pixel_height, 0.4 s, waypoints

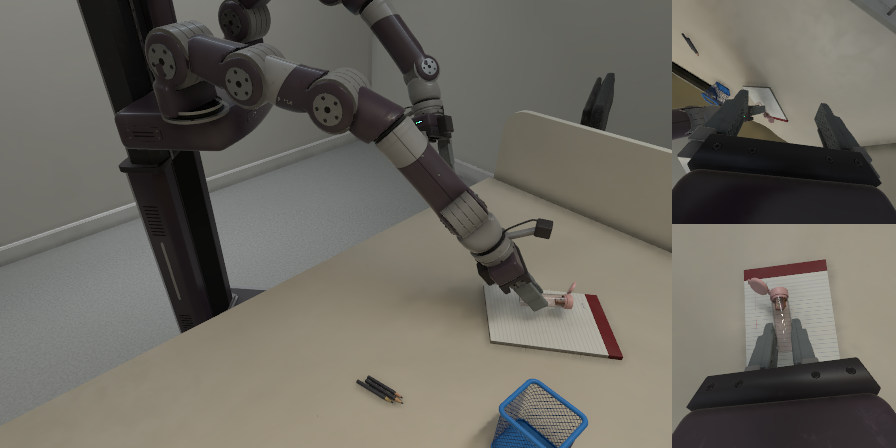R 343 556 567, 65 75 -12, -13 -4 -99, 23. L 212 446 850, 14 81 -57, 64 37 68, 94. Camera 604, -2 56 83, 100 3 0

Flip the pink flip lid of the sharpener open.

R534299041500500500477 L437171158499500500500
